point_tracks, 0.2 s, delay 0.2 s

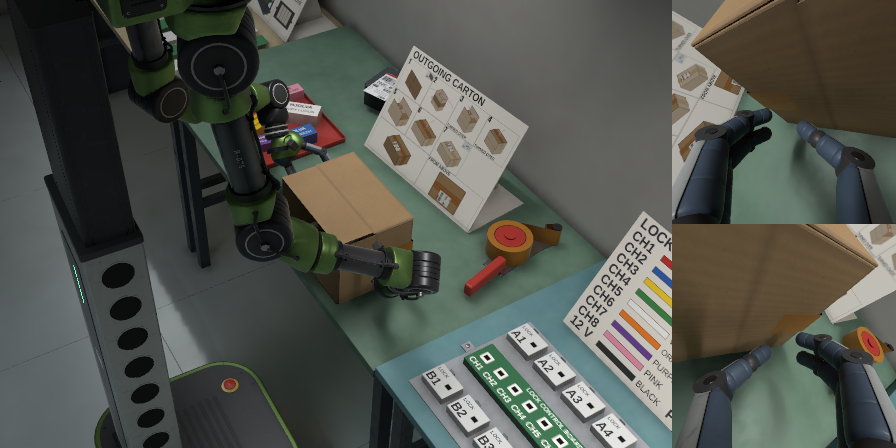R 136 94 1950, 13 -16 98, 84 -51 -20, 27, tips 0 -23 145, 12 21 147, -12 21 147. L -32 -113 2162, 77 62 17, -61 79 -8, 27, tips 0 23 145, 12 -21 147, -12 -21 147. Base. Camera 1513, 1 -72 -69
0: (393.1, 278.1, 1.832)
1: (387.7, 271.1, 1.954)
2: (405.7, 260.5, 1.945)
3: (0.000, -0.023, 0.145)
4: (0.012, 0.021, 0.147)
5: (-0.012, 0.021, 0.147)
10: (283.7, 145.6, 2.141)
11: (316.1, 184.1, 2.160)
12: (327.8, 169.2, 2.164)
13: (0.000, 0.023, 0.145)
14: (0.012, -0.021, 0.147)
15: (-0.012, -0.021, 0.147)
base: (0.000, 0.000, 0.000)

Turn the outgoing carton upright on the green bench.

0: (380.5, 297.2, 1.857)
1: (391.4, 270.9, 1.965)
2: (401.9, 258.2, 1.936)
3: (0.000, -0.023, 0.146)
4: (0.012, 0.021, 0.146)
10: (275.4, 164.7, 2.162)
11: (320.9, 185.6, 2.168)
12: (325.1, 167.8, 2.152)
base: (0.000, 0.000, -0.001)
